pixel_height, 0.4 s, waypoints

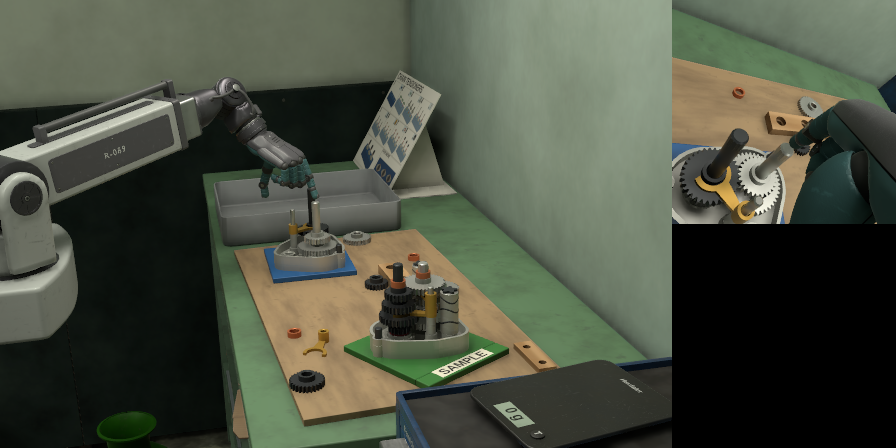R -116 526 1833, 4 99 9, 93 -1 -38, 64, tips 15 -9 122, 16 103 119, 6 38 89, -8 31 78, -18 32 70. Base. Camera 695, -1 31 95, 100 4 0

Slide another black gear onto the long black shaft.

R289180195497500501490t500508500i499492502m500498498r500500500l500500501 B500500500
